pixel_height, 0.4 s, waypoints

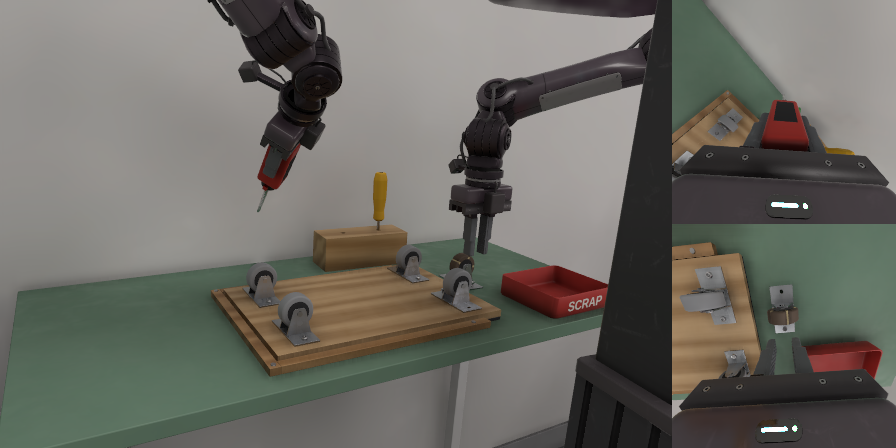R 278 289 976, 0 100 0, 89 0 46, 22. L -91 124 888, -31 71 64, 39 -52 76, 42. Base. Camera 371, 1 25 97, 100 -4 0

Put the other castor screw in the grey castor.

R472277021500500500500 L277159247500500500490 B500500500
